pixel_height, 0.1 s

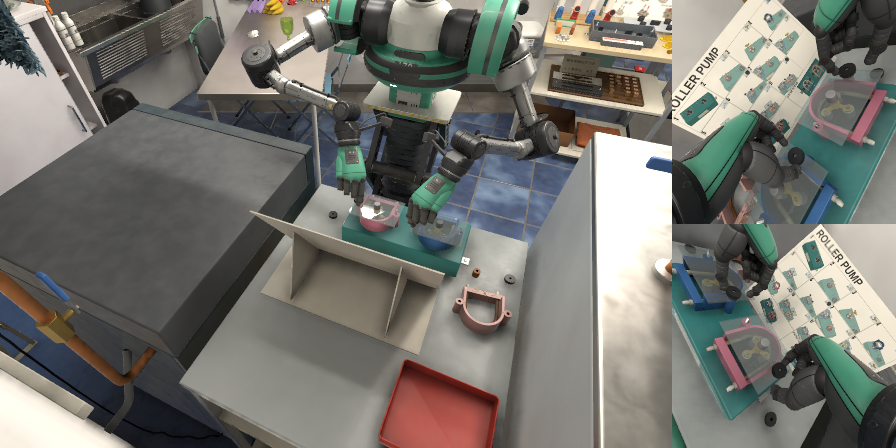R 41 708 768, 0 100 0, 10 0 -100, 19, tips 16 26 124, 16 76 127, 6 44 74, -10 40 66, -21 39 60. L 200 710 671, 0 100 -1, 80 1 60, 21, tips 20 -19 125, 15 -68 126, 6 -43 74, -9 -40 66, -22 -39 59. Base. Camera 834, -2 73 68, 100 2 0

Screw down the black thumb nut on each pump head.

R350193124501501500497t499500500i499491498m500500500r500500500l500500500 L421222124500500500493t494493499i500501500m500500500r500500500l500500500 B500500499
